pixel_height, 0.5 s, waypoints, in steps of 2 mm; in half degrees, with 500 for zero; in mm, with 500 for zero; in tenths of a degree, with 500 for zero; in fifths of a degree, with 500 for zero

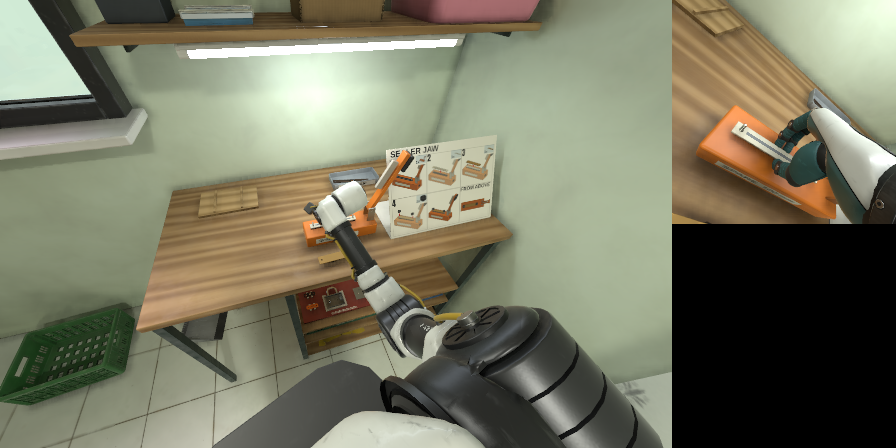R 1 583 560, 1 100 5, -28 -4 96, 14, tips 15 32 124, 24 61 125, 6 61 125, -10 43 56, -22 42 51. Base. Head -34 45. Camera 1449, 1 73 68, 100 -2 0

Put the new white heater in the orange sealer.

R332220433499500500509t500495500i500504500m500505501r500499500l500500500 B500500500 E501500
